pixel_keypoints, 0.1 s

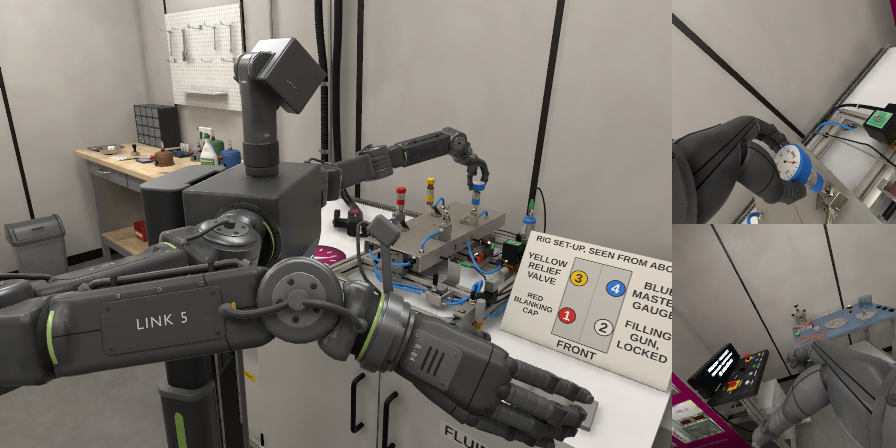R 163 123 394, 79 26 55, 48 29 -83, 81, tips 13 -10 103, 18 89 104, 3 90 105, -11 90 102, -24 88 86. L 471 -132 1520, 14 90 41, -82 35 -46, 43, tips 12 -9 105, 20 -65 105, 5 -64 105, -9 -36 47, -18 -35 43. Base. Camera 650, 0 -94 -33

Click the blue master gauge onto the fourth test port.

R593690499643668500740764500t500500500i500500500m500500500r500500500l500500500 L638393503634448505644441500t505449478i497526492m499525490r500501500l500500501 B500500500
